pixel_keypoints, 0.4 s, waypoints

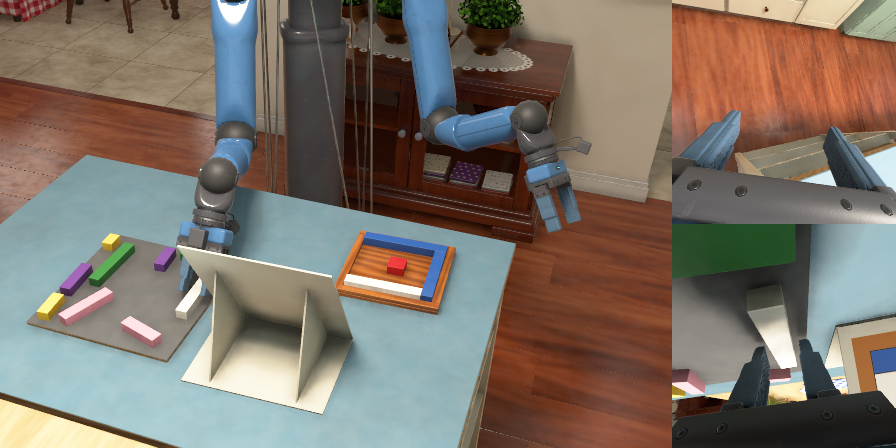R -275 124 1570, -20 98 -4, 95 19 -24, 35. L 470 -6 1664, 31 95 -2, -60 19 -78, 94. Base. Camera 1031, 2 -83 -56

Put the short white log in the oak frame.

R372503499350590498368596501 L706412500 B500500500
